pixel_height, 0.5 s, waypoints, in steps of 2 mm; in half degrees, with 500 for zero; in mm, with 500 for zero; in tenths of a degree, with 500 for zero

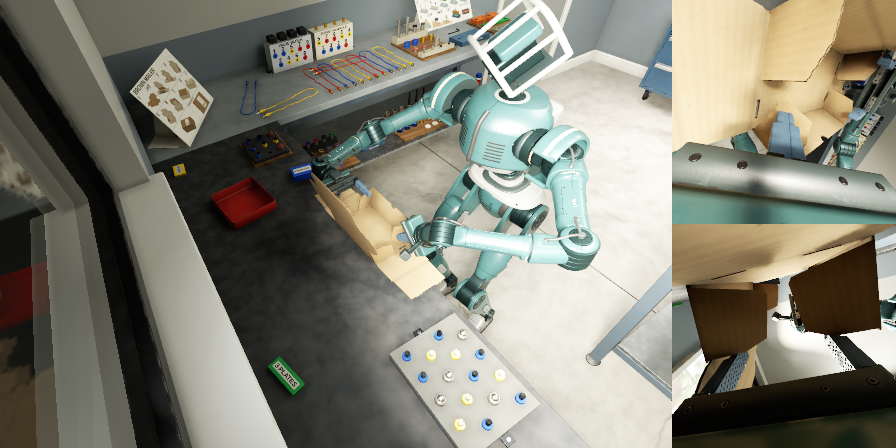R 6 844 919, 55 2 -83, 83 1 55, 99. L 146 884 785, -38 70 60, -38 -72 58, 0. Base. Camera 1831, -4 72 69, 100 6 0

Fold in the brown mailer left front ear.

R353202486504500500501 L417243478490482514501 B500500500
